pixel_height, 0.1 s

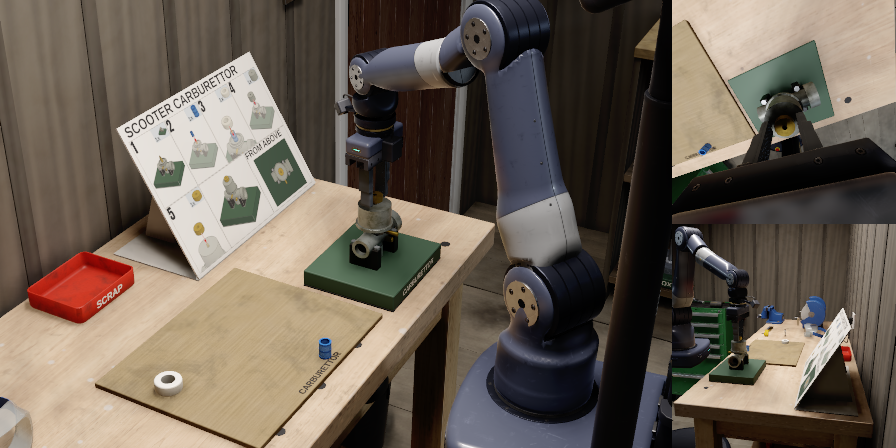R 64 859 1604, 1 100 -1, 56 0 83, 37. Base. Camera 1017, 0 50 87, 100 0 0

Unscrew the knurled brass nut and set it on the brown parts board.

R373193158500559500500 B500500500
